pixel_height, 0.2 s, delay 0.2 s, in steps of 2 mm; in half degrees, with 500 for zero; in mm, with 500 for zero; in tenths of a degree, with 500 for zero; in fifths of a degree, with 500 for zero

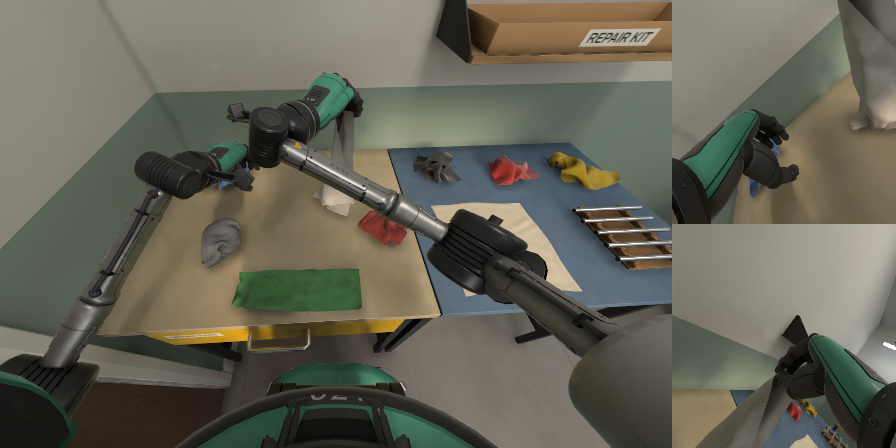R 9 231 471, 40 68 62, 37 -74 56, 0, tips 16 48 120, 22 55 125, 4 54 124, -13 50 122, -28 52 109. L -208 365 427, 6 93 37, -15 37 -92, 41, tips 15 -19 124, 21 -75 125, 4 -75 125, -13 -76 122, -28 -78 109. Base. Head 0 46. Camera 1299, 0 79 61, 100 0 0

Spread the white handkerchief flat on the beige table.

R346121516495499504500t503518490i498484493m501495497r500500500 L250175467500500500501t500500500i500500500m500501500r500500500l500500500 B500500500
